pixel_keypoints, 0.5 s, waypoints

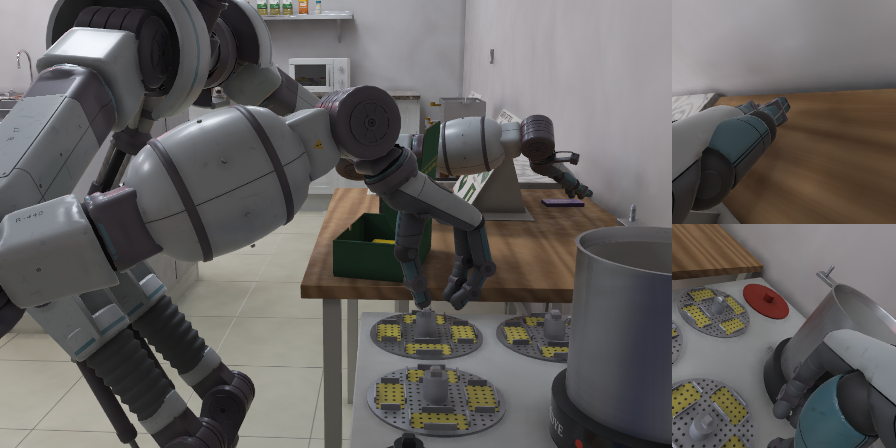R 131 87 859, 1 97 25, 97 -7 24, 21, tips 21 37 153, 30 78 154, 6 79 154. L 576 -24 1761, 0 94 33, -66 25 -71, 35, tips 72 -128 92, 38 -177 119, 6 -190 126. Base. Camera 492, -1 -97 -25

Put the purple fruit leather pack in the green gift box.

R603464500588603500614598499t500500500i500500500m500500500 L729433549727498556724482562t500500500i500500500m500501500 B500500500
